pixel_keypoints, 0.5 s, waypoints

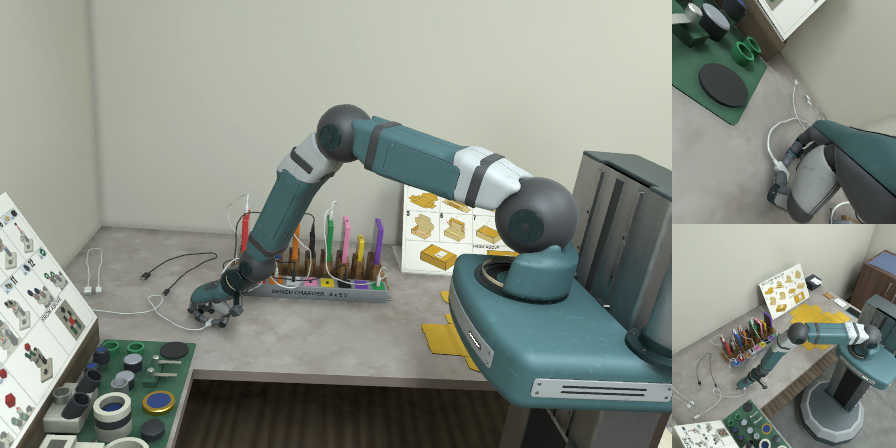R -289 230 1290, -7 81 58, -95 -24 22, 3, tips 18 34 106, 18 57 108, 7 45 63. Base. Camera 707, 10 -93 -37

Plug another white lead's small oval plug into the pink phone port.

R371605483378648503371646498t500505498i501494497m500500500 B500500500
